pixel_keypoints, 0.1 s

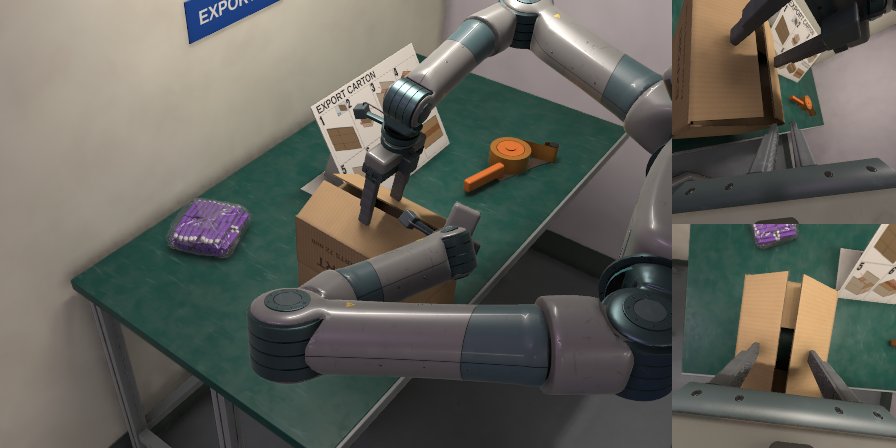R 90 -37 1509, -14 67 73, 66 -49 58, 90. L 223 12 1432, 17 -13 98, 39 -90 -19, 22. Base. Camera 1204, 0 -77 -64

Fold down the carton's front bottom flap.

R554424515525509513560468515 L614522500620493500612523500 B500500500
